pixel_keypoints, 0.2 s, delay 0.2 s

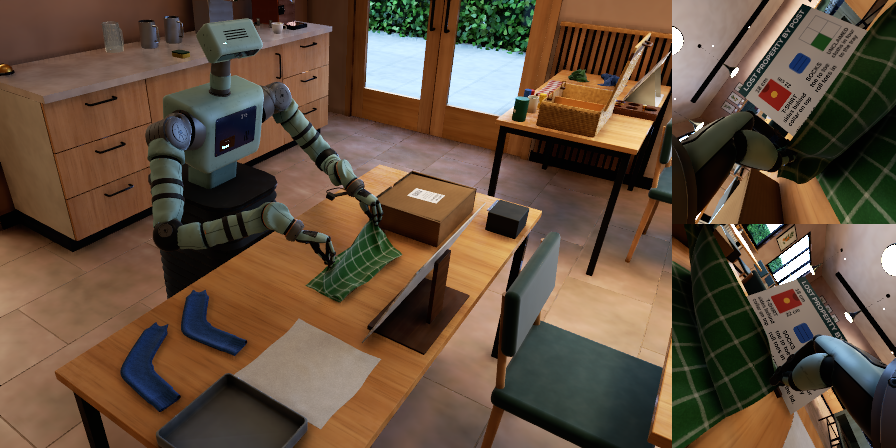R -24 108 1528, 33 91 25, 92 -26 -28, 0, tips 11 45 102, 17 33 102, 2 46 109. L 129 -6 1734, 33 91 25, -65 3 76, 0, tips 13 -37 104, 18 -42 105, 4 -35 104. Base. Camera 968, 2 -87 -50

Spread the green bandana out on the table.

R507494452512555461520553461t507527482i497484490m503480488 L555438459560492466564493466t505468480i496524486m502509494 B500500500
